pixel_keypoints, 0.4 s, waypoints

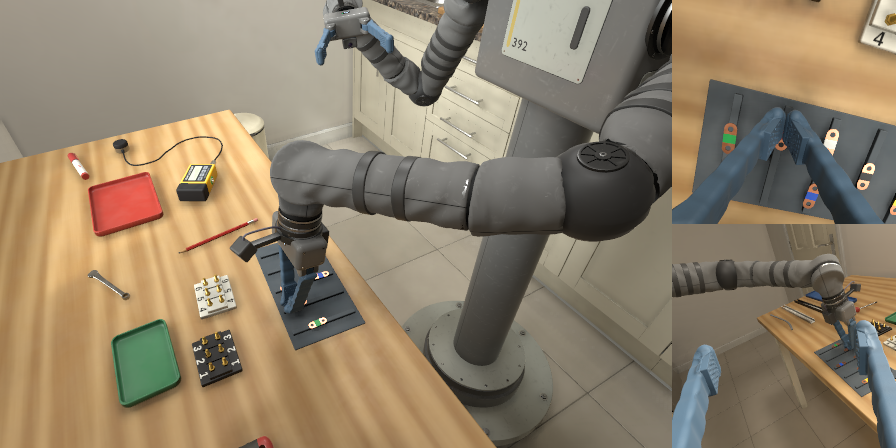R 37 -346 823, 8 70 -71, -99 16 4, 124. L -74 132 703, -12 80 58, -48 -56 67, 0. Camera 580, -2 -76 -65

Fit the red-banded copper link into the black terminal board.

L473528513452603504461624490
